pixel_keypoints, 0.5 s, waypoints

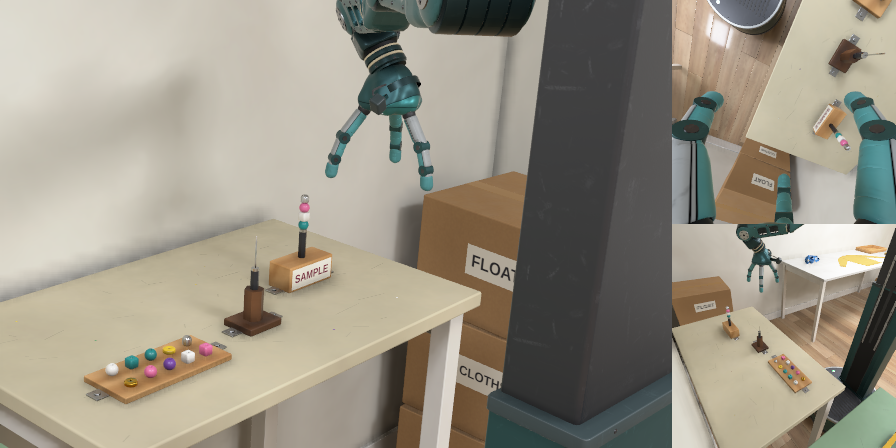R 75 -86 1726, -6 94 33, -71 -27 65, 148, tips 0 -84 153, 73 42 153, -73 42 153. Base. Camera 740, 7 -94 -33

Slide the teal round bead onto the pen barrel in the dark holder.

R556300499591434499511395499 B505500515
